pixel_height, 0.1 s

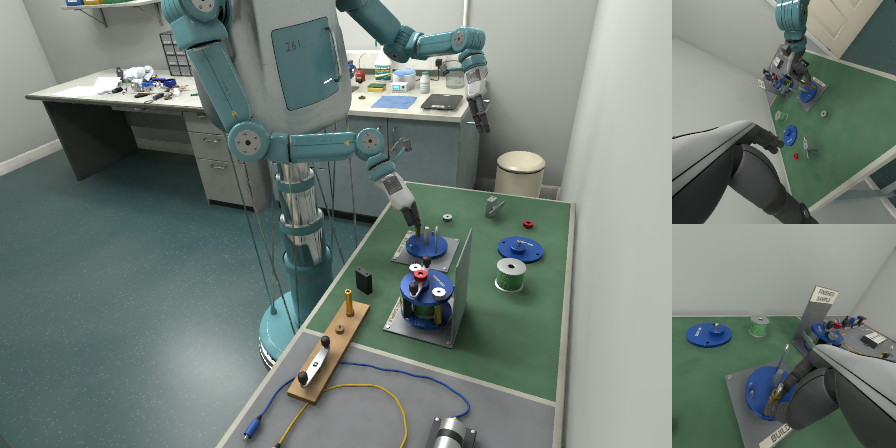R 141 593 914, 36 93 8, 16 2 -99, 2, tips 16 32 124, 16 54 125, 7 45 63. L 361 446 1174, 33 94 -9, 26 0 96, 96, tips 15 12 123, 21 -106 124, 4 -106 125. Base. Camera 656, -5 53 84, 100 9 0

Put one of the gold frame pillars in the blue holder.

R415223063500500500498t500500499i500501500 L482120210 B500500500
